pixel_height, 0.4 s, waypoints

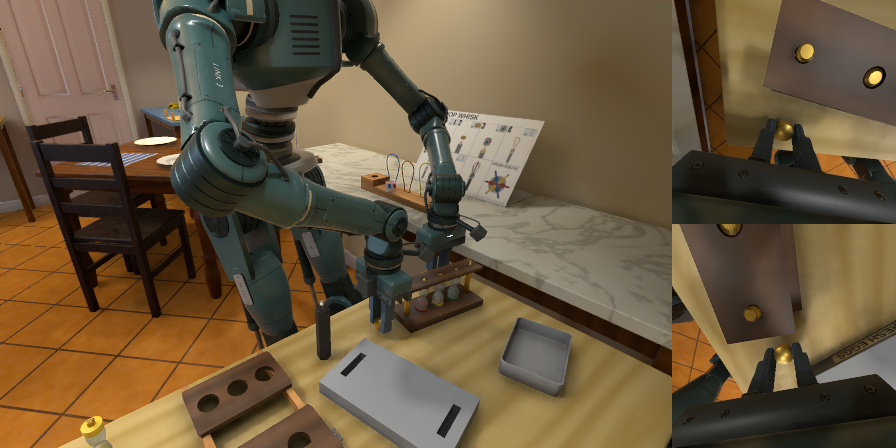R 81 456 558, 0 100 -1, 50 -1 -86, 24. L 232 457 731, 0 100 0, -86 0 -50, 24. Base. Camera 483, 0 41 91, 100 1 0

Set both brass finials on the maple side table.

R379325016500500500476 L435276016500500500476 B500500500
